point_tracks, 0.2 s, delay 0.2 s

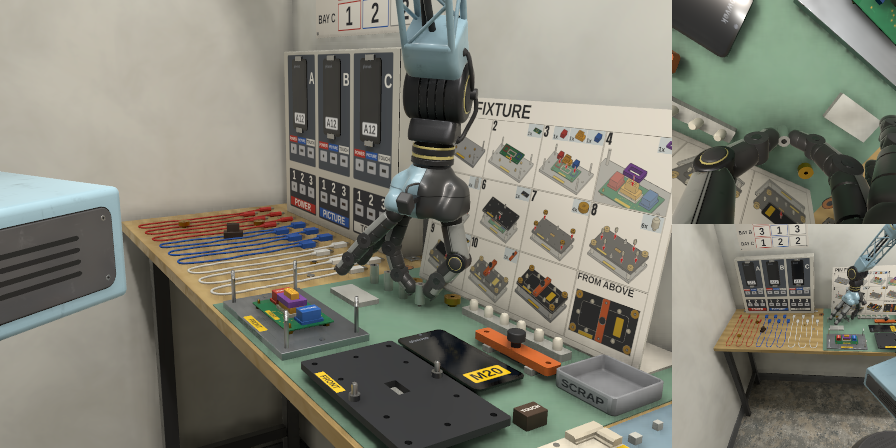R 124 86 975, -6 96 27, -86 -19 48, 9, tips 0 -17 175, 30 116 164, 0 15 177, -30 116 164. Base. Camera 350, 0 -97 -23
0: (427.2, 202.2, 0.943)
1: (428.5, 283.6, 0.968)
2: (410.6, 279.1, 0.982)
3: (0.000, -0.017, 0.175)
4: (0.030, 0.116, 0.164)
5: (0.000, 0.015, 0.177)
6: (-0.030, 0.116, 0.164)
base: (0.000, 0.000, 0.000)

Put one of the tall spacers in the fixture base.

0: (406.0, 162.2, 0.936)
1: (405.1, 244.5, 0.964)
2: (392.8, 241.8, 0.973)
3: (0.000, -0.009, 0.172)
4: (0.030, 0.104, 0.172)
5: (0.000, 0.002, 0.172)
6: (-0.030, 0.104, 0.172)
